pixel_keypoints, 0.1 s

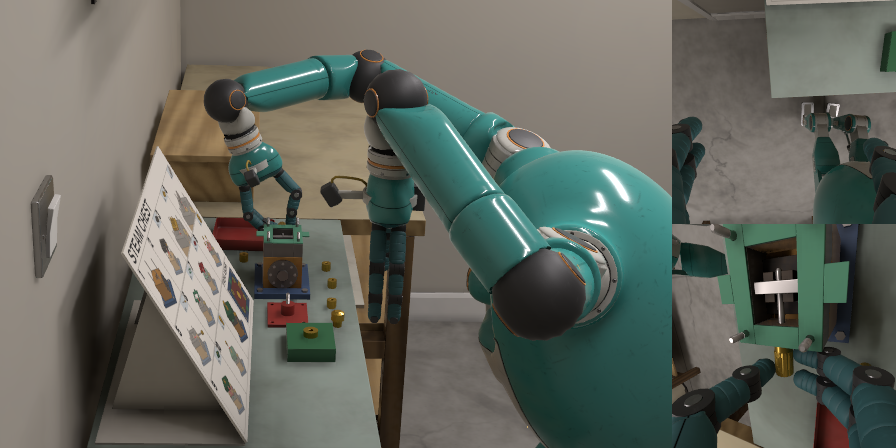R -95 -2 1927, 37 85 37, -93 37 8, 14, tips 0 -16 146, 12 15 147, -12 15 147. L 60 74 1385, -4 93 37, 4 -37 93, 126, tips 0 75 145, 12 -74 147, -12 -74 147. Camera 792, 4 -93 -36

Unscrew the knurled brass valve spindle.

R417406500451492500437501500t500504500i500497500m500495500 L553452500
